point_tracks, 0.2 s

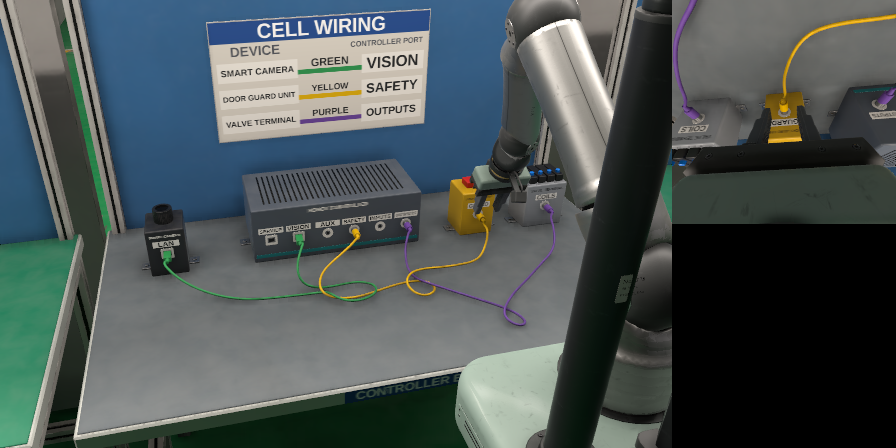R 336 -39 1401, -8 58 81, -97 12 -19, 36. Base. Camera 1558, -1 -87 -49
0: (502.4, 170.3, 1.304)
1: (498.1, 204.0, 1.407)
2: (474.5, 207.0, 1.396)
base: (0.000, 0.000, 0.000)

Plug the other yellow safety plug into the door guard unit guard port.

0: (513.5, 161.4, 1.253)
1: (515.5, 196.1, 1.358)
2: (476.4, 201.0, 1.341)
